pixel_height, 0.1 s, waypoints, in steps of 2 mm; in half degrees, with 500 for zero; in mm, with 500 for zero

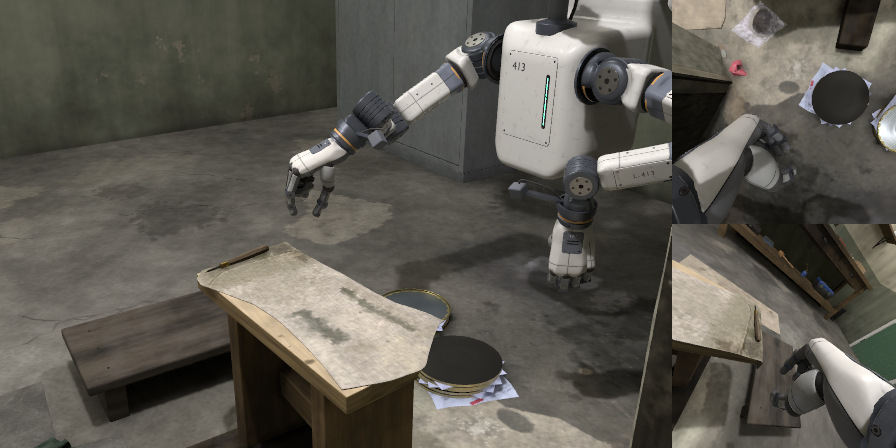R -65 475 1205, -17 98 -1, -95 -17 -25, 16, tips 15 25 125, 16 69 126, 6 44 74, -10 40 66, -21 39 60. L 406 586 1165, 15 66 74, 13 -75 65, 22, tips 15 -29 124, 21 -65 125, 4 -66 125, -13 -66 122, -27 -68 109. Camera 864, -1 39 92, 100 2 0

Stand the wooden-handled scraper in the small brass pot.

R291210199458540501499t500500500i500500500m500499499r500500500l500500500 L554267139500499500501t500501500i500499501m500500500l499500500
